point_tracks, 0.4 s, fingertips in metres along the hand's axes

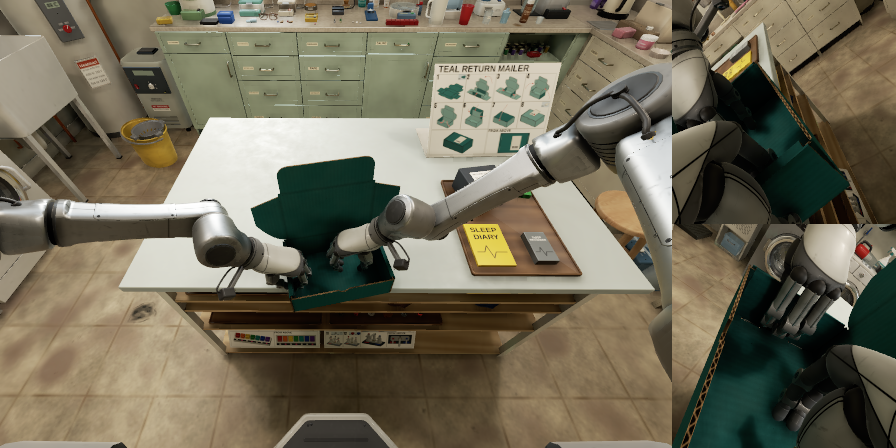R 37 108 733, 2 59 80, -99 -10 10, 34, tips 14 26 134, 25 76 135, 6 76 135, -11 77 131. L -111 146 693, -3 58 82, -98 15 -13, 5, tips 18 -43 131, 25 -63 133, 6 -64 133, -12 -64 131. Base. Head 0 50. Camera 1451, 0 -64 -77
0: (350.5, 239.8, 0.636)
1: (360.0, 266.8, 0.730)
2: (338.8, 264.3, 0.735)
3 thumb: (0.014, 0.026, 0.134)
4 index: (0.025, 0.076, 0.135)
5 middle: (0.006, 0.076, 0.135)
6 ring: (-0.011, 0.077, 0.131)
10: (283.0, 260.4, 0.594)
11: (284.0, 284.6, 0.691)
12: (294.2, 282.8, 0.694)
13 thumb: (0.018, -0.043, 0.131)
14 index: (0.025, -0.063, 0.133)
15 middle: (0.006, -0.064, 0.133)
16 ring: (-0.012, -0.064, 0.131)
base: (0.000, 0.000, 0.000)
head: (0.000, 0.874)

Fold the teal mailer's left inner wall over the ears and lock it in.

0: (350.1, 243.0, 0.645)
1: (361.5, 269.0, 0.738)
2: (339.1, 266.6, 0.745)
4 index: (0.026, 0.084, 0.137)
5 middle: (0.006, 0.075, 0.135)
6 ring: (-0.011, 0.076, 0.131)
10: (267.6, 261.9, 0.588)
11: (285.3, 283.3, 0.688)
12: (293.1, 280.8, 0.686)
13 thumb: (0.019, -0.063, 0.123)
14 index: (0.022, -0.050, 0.128)
15 middle: (0.006, -0.059, 0.131)
16 ring: (-0.012, -0.061, 0.130)
